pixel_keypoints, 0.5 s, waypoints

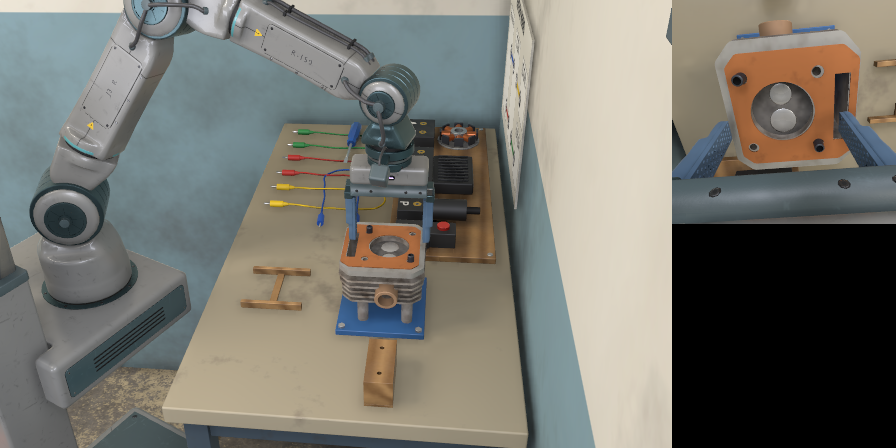R 81 11 1181, 3 85 53, -99 -4 13, 100. Base. Camera 1619, -3 -85 -53

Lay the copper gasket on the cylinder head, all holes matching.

R495333482552434471475451482 B500500500
